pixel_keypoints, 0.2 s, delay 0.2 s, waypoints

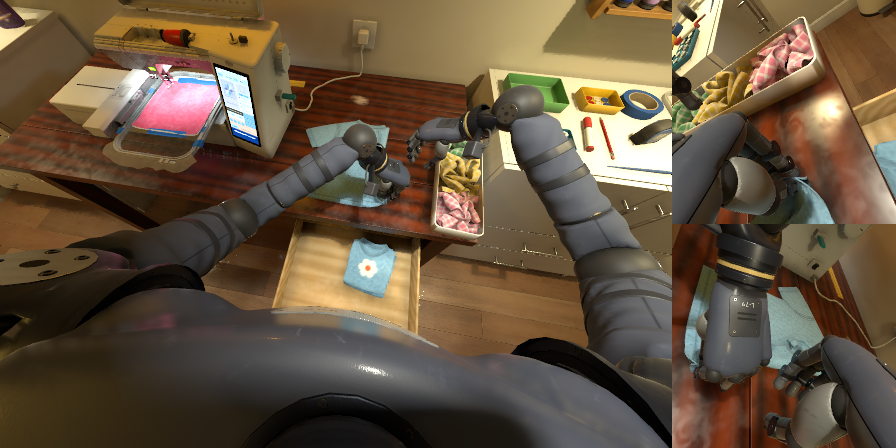R 221 -164 598, 0 42 91, -79 -56 26, 26, tips 15 26 124, 21 67 126, 4 67 125, -13 67 122, -28 69 109. L 151 -79 660, -2 42 91, -100 3 -3, 0, tips 13 -40 124, 22 -50 126, 2 -48 124, -12 -47 122, -28 -49 109. Base. Camera 802, 0 -42 -91

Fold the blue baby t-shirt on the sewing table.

R602348500590410502577399499t500500500i500499500m500501500r500500500l500499500 L570417495553457496563457496t507464480i496522489m503509495r500500500l500500500 B500500500
